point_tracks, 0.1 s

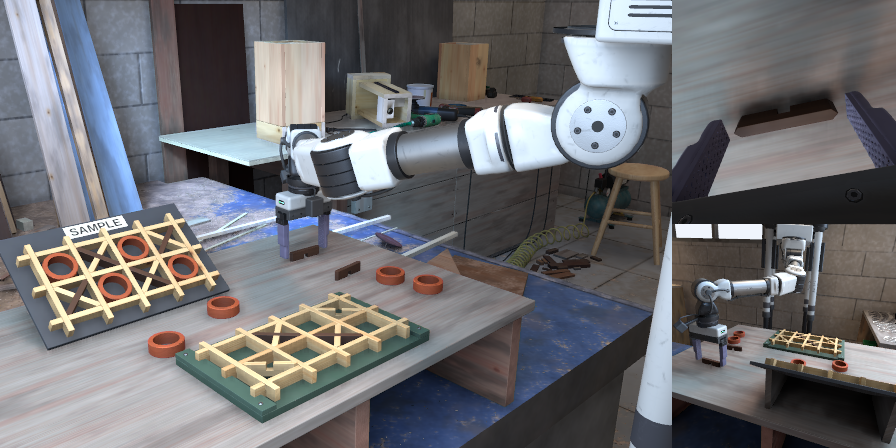R -66 47 1448, -1 95 31, 75 -20 63, 91. Base. Camera 515, 1 -95 -31
0: (302.8, 190.0, 1.410)
1: (281.7, 251.7, 1.413)
2: (323.5, 240.1, 1.483)
base: (0.000, 0.000, 0.000)

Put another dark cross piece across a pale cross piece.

0: (302.9, 190.0, 1.410)
1: (289.6, 249.5, 1.426)
2: (316.3, 242.1, 1.470)
